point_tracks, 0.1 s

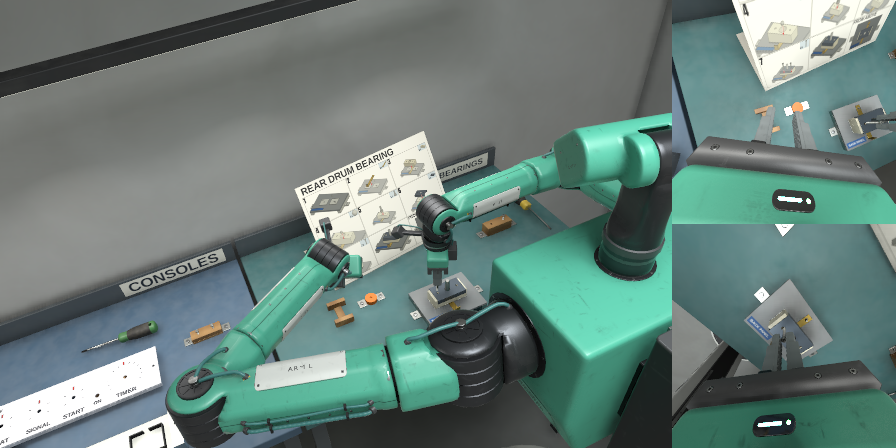R 248 133 1278, 13 74 66, 11 -67 73, 8. L 18 117 1250, 17 21 96, 99 -4 -17, 27. Base. Camera 1074, -12 -74 -66
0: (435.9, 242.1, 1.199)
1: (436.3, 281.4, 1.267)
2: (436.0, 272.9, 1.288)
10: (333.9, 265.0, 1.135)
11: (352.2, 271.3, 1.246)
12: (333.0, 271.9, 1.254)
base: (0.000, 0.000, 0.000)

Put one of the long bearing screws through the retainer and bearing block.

0: (436.6, 243.4, 1.201)
1: (436.7, 281.8, 1.272)
2: (436.5, 275.7, 1.286)
10: (334.0, 264.9, 1.135)
11: (352.3, 271.2, 1.246)
12: (333.0, 271.8, 1.254)
